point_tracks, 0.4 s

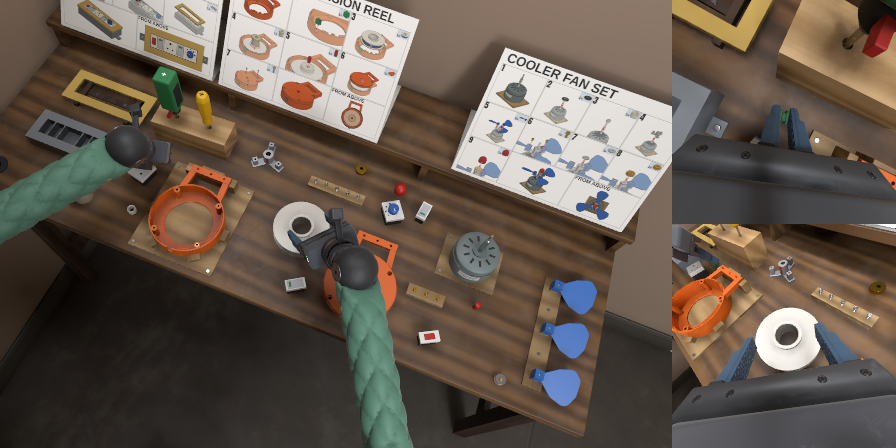R -55 7 1209, -44 -38 81, 87 -42 27, 82. L -438 -178 1346, -2 -8 100, 99 14 3, 12. Base. Camera 1201, 9 -42 -90
0: (333.7, 248.8, 1.111)
1: (289.3, 236.1, 1.195)
2: (329.9, 216.6, 1.223)
10: (140.6, 148.1, 1.227)
11: (163.3, 151.6, 1.347)
12: (150.3, 149.7, 1.346)
base: (0.000, 0.000, 0.000)

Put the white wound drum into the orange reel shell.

10: (131.6, 139.8, 1.166)
11: (157.0, 145.0, 1.285)
12: (148.9, 142.8, 1.285)
